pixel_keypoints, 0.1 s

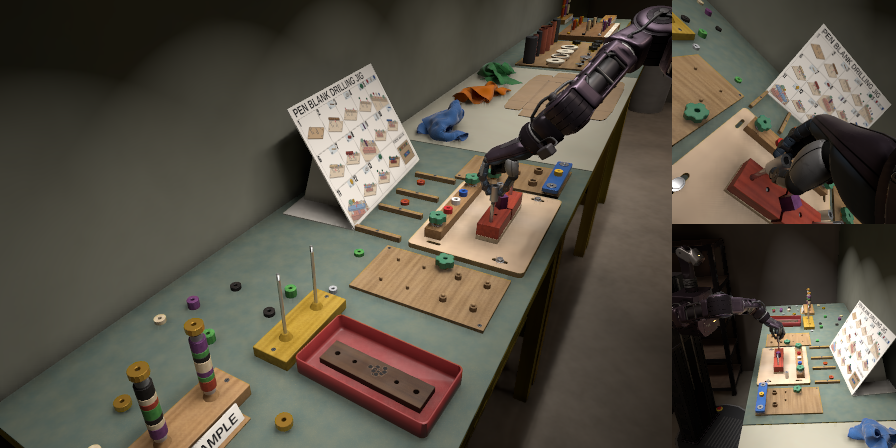R 319 -67 1028, 2 84 54, -84 -28 47, 10, tips 13 29 103, 20 51 105, 5 51 105, -8 36 47, -19 35 43. Base. Camera 588, -5 -86 -51

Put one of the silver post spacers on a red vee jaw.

R667368502662452504652449499t501509497i499495499m499494497r500500500l500500500 B500500500
